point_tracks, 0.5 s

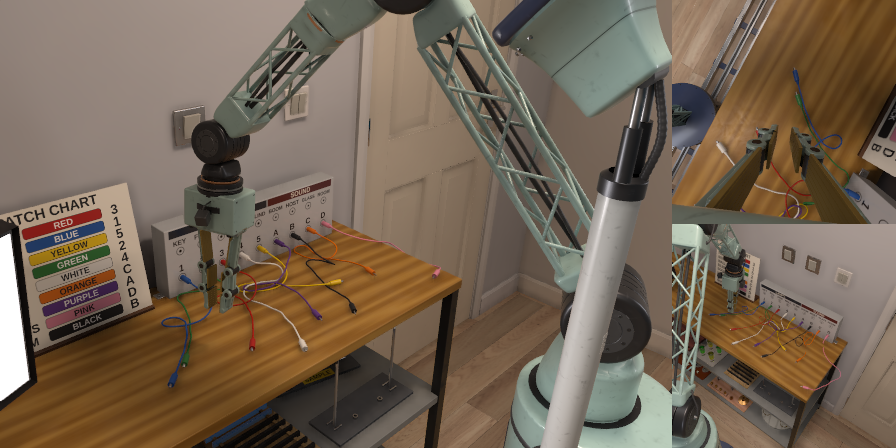R -247 155 1352, -8 94 34, -91 -21 37, 25. Camera 849, 4 -90 -43
0: (218.3, 244.0, 1.311)
1: (226.6, 299.7, 1.343)
2: (208.5, 294.3, 1.360)

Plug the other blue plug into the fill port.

0: (172.1, 270.9, 1.210)
1: (186.0, 328.9, 1.247)
2: (162.9, 327.4, 1.249)
